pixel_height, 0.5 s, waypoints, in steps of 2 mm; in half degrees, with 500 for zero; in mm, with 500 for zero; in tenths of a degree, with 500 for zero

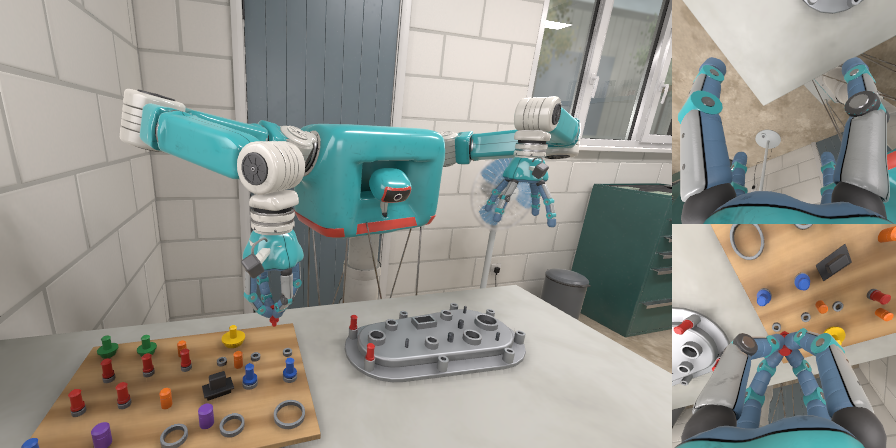R -84 261 437, 0 100 0, -64 0 77, 5, tips 0 -8 122, 10 0 122, 0 11 123, -9 0 122. L 417 161 705, 0 100 0, -86 0 -50, 126, tips 0 73 123, 73 0 123, 0 -73 123, -73 0 123. Base. Camera 1253, 1 27 96, 100 -4 0

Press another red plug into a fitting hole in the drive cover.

R402311496500474500495t500521486i473500479m500469477r528500478 L517213546 B500500500
